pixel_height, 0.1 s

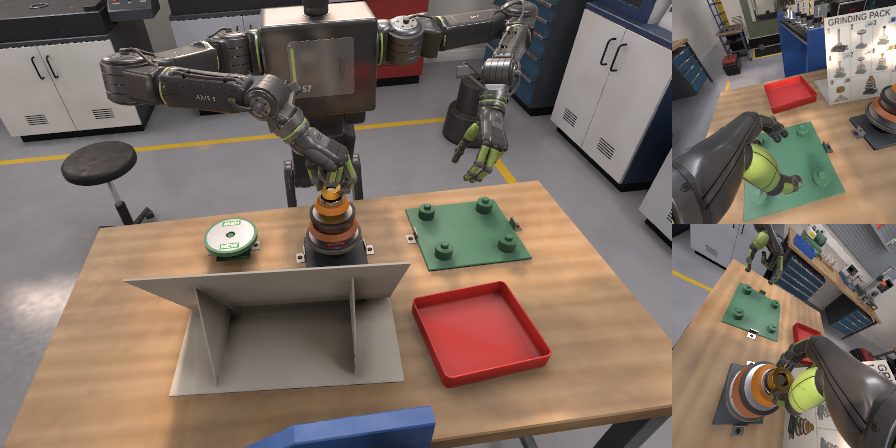R -33 526 724, 0 100 0, 98 0 -21, 31, tips 15 24 124, 24 70 125, 6 71 126, -10 43 56, -22 41 51. L 270 563 833, -46 88 -10, -21 -1 98, 62, tips 15 -8 125, 24 -85 125, 6 -85 125, -10 -40 66, -21 -39 60. Base. Camera 723, -3 66 75, 100 4 0

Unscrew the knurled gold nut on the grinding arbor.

R327186197500456500485t500515496i499490497m500488496r500500499l500501500 L462166160t500501500i500501500m500500500r500500501l500500500 B500500500
